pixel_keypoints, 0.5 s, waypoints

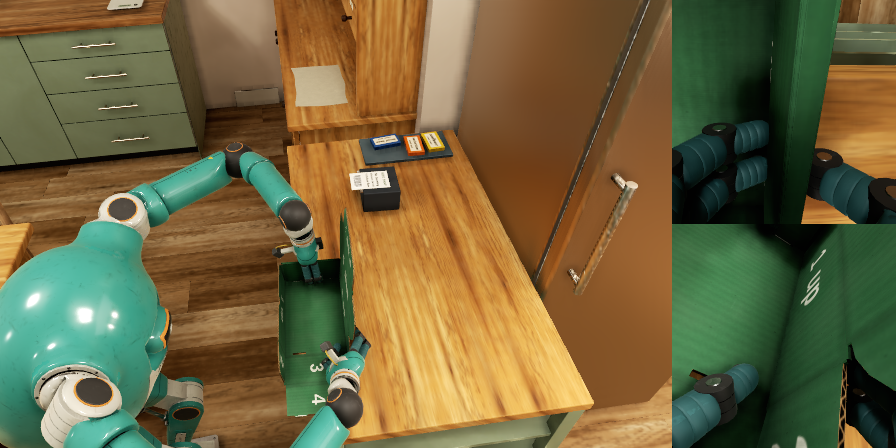R 22 276 1166, 3 -30 95, 80 -57 -20, 30, tips 0 -24 145, 12 24 147, -12 24 147. L -56 127 1322, 16 63 76, -11 -76 64, 5, tips 0 8 144, 12 -15 144, -12 -15 144. Base. Camera 1898, -3 -71 -71

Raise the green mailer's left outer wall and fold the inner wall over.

R508722507498688507519668505t500485504i500498499m500500500 L469519512477566498478573500t500481489i500510495m500513495 B500500500
